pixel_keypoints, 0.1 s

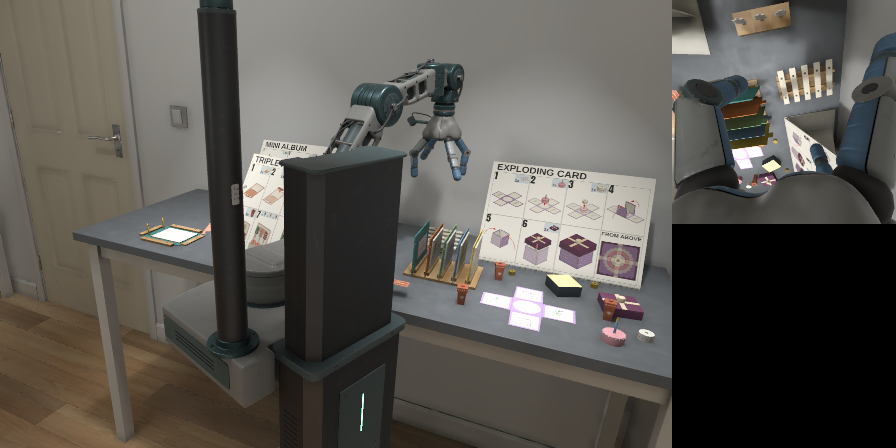R 297 -154 1386, -1 94 35, 98 -6 18, 126, tips 0 -72 157, 124 0 138, 0 72 158, -124 0 138. Base. Camera 557, 3 -94 -33

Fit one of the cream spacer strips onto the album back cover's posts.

R610381524579439538632443507t500501500i500500499m500500500r499500500 B500500500
